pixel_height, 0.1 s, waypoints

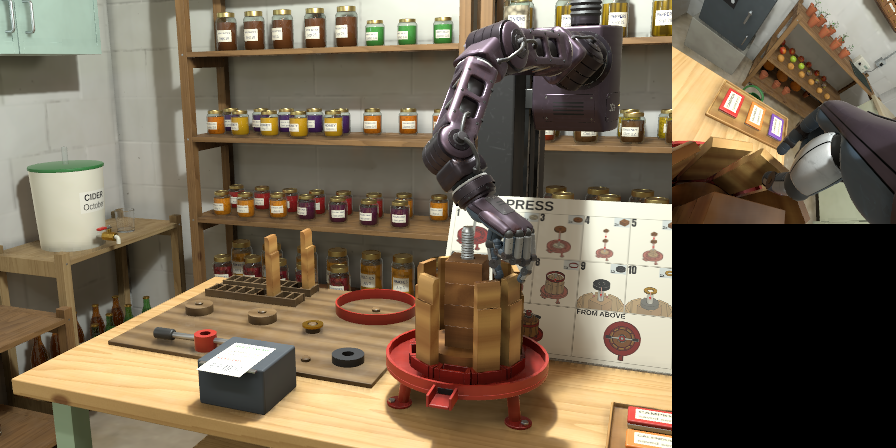R 247 305 1018, 0 100 -4, 77 -3 -63, 12, tips 13 22 105, 13 57 105, 5 36 61, -8 34 54, -18 33 48. Base. Camera 526, 0 22 98, 100 2 0

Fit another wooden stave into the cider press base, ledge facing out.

R510231282500500500502t499499500i499501500m500501501r500499502l501500501 B500500500
